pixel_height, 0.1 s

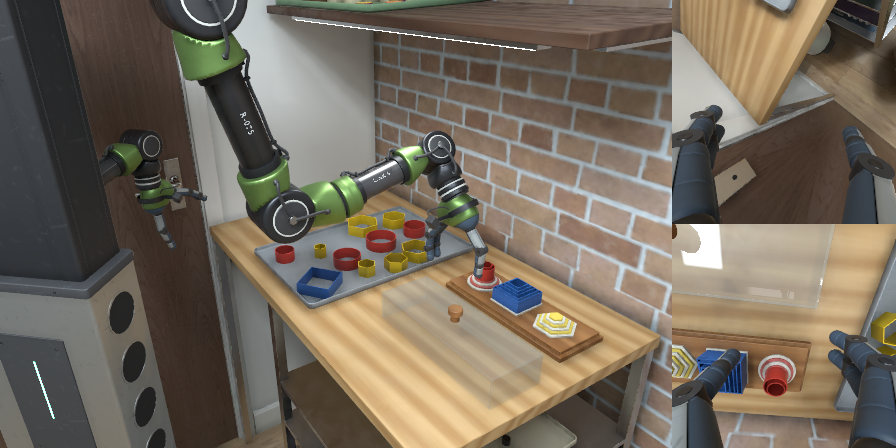R 227 580 1016, 0 100 0, -66 0 75, 98, tips 0 -58 145, 12 57 147, -12 57 147. L -417 582 1289, 38 80 46, -42 60 -68, 126, tips 0 75 145, 12 -74 147, -12 -74 147. Base. Camera 682, -2 43 90, 100 4 0

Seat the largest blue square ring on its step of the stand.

R417259098500486501501t500500500i500501500m500501500 L185219100500500500500 B500500500
